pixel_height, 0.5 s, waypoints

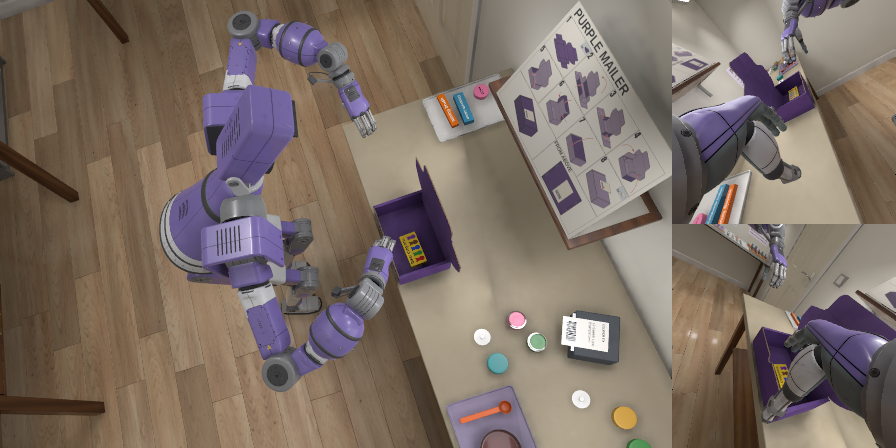R -107 1452 416, 5 98 21, 26 -22 94, 96, tips 15 -12 123, 21 106 124, 4 106 125, -13 107 122. L -156 1451 850, 10 98 -18, -47 20 86, 62, tips 16 -8 124, 21 -85 125, 4 -85 125, -13 -86 122. Base. Camera 1599, -15 93 34, 99 15 0

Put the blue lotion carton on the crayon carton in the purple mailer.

R378261147t500500500i500500500m500500500r500500500 L403112132504437510482t499491500i500509500m500509500r500509500 B500500500
